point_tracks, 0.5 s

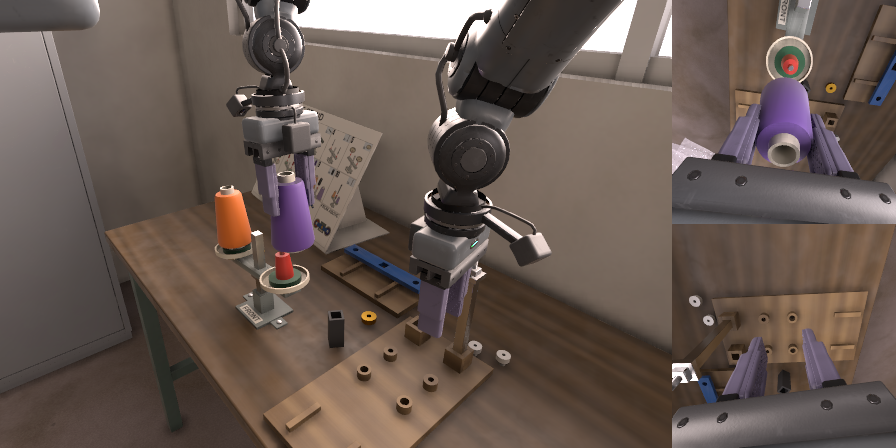R 127 109 529, -1 89 46, -65 35 -68, 40. L -68 -34 632, 6 92 39, 77 -29 57, 50. Base. Camera 528, 1 -89 -46
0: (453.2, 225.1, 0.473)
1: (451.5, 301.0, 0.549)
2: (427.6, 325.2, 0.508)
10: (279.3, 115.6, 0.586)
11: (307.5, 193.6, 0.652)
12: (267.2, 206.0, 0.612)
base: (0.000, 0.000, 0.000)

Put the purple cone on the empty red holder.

0: (452.6, 224.4, 0.474)
1: (451.0, 300.1, 0.550)
2: (427.0, 324.2, 0.509)
10: (279.1, 119.3, 0.591)
11: (304.6, 197.1, 0.654)
12: (270.3, 207.8, 0.620)
